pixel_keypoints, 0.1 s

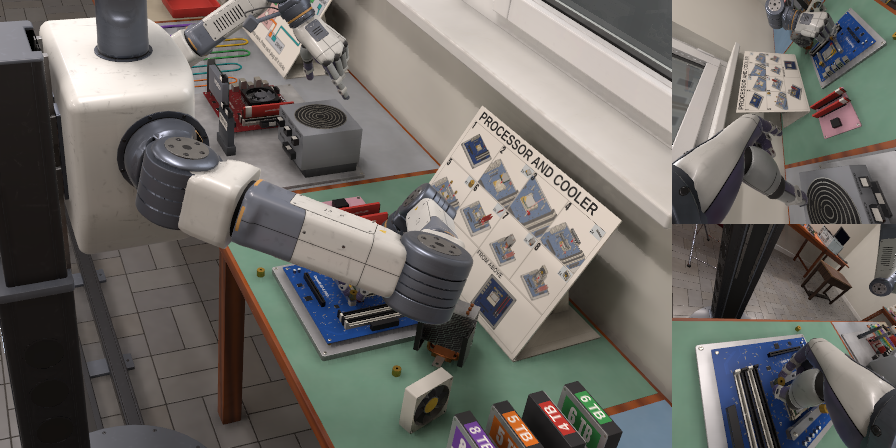R 32 119 1537, -8 83 55, -91 -29 30, 2, tips 15 35 125, 16 59 126, 7 44 64, -10 42 58, -22 41 52. L -18 -287 1785, 17 66 73, -68 -46 57, 65, tips 15 7 124, 15 -101 125, 6 -44 74, -10 -40 66, -21 -39 60. Camera 1008, 8 -82 -56

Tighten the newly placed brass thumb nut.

R523516499521603498514596501t503508498i501491497m500500500r500500500l500500500 L480219500478281499503301501t500500500m500500499r500500500l500500500
